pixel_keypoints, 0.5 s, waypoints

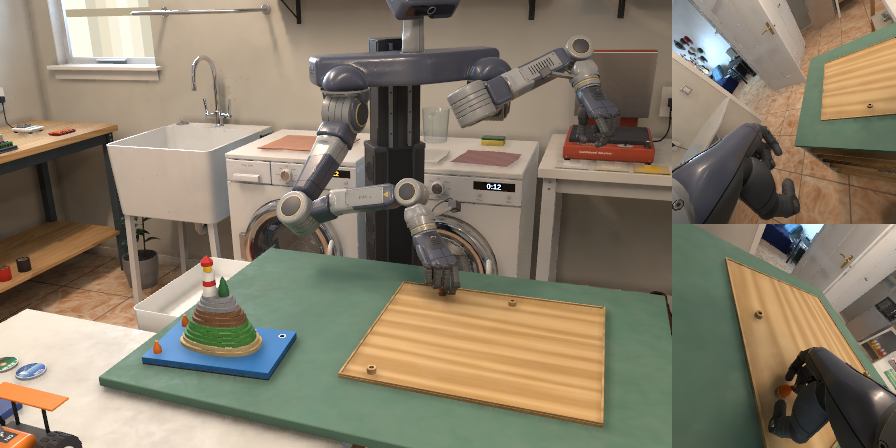R 242 155 1494, 3 94 33, 40 29 -87, 17, tips 17 24 106, 17 69 107, 6 43 74, -10 40 66, -21 39 60. L 607 -184 1555, 2 94 33, -26 -31 91, 22, tips 17 -21 107, 17 -72 108, 7 -44 74, -10 -40 66, -22 -39 59. Base. Camera 657, -3 -94 -33

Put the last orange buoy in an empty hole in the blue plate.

R605527500601596497607603502t500505500i501492500m500500500r500500499l499500500 L757308500746381502758386498m500500500r500500500l501500499 B500500500
